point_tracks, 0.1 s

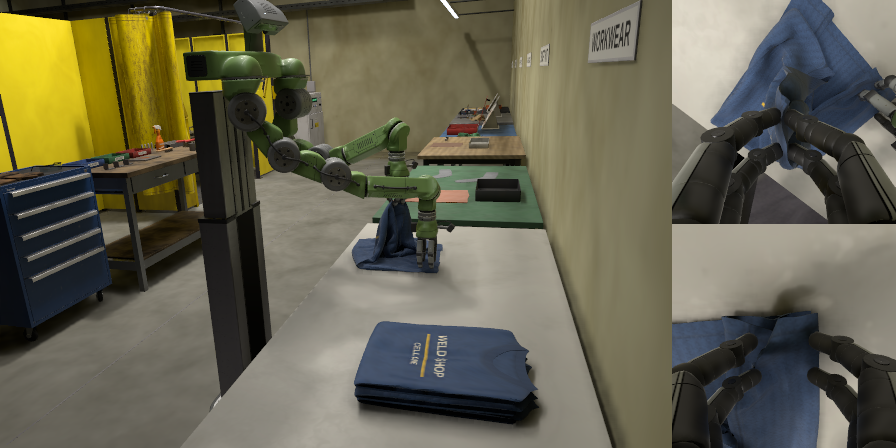R 310 126 1720, 5 96 28, -30 28 -91, 44, tips 19 -30 147, 18 30 146, -18 30 146, -18 -30 146. L 224 -85 1850, 4 96 28, 46 23 -86, 0, tips 17 7 148, 18 -10 148, -18 -7 148, -18 10 148. Base. Camera 1448, -5 -96 -28
0: (426.1, 226.4, 1.686)
1: (427.3, 256.9, 1.749)
2: (424.8, 263.5, 1.690)
3: (0.019, -0.030, 0.147)
4: (0.018, 0.030, 0.146)
5: (-0.018, 0.030, 0.146)
6: (-0.018, -0.030, 0.146)
10: (395.8, 167.2, 1.816)
11: (397.8, 200.2, 1.841)
12: (394.7, 199.2, 1.858)
13: (0.017, 0.007, 0.148)
14: (0.018, -0.010, 0.148)
15: (-0.018, -0.007, 0.148)
16: (-0.018, 0.010, 0.148)
base: (0.000, 0.000, 0.000)

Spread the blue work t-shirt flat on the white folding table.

0: (426.0, 224.2, 1.681)
1: (427.2, 254.8, 1.744)
2: (424.7, 261.4, 1.686)
3: (0.019, -0.031, 0.147)
6: (-0.018, -0.031, 0.146)
10: (395.8, 167.2, 1.816)
11: (397.7, 200.2, 1.841)
12: (394.6, 199.2, 1.858)
13: (0.019, -0.022, 0.130)
14: (0.018, 0.031, 0.121)
15: (-0.018, 0.032, 0.121)
16: (-0.018, -0.029, 0.122)
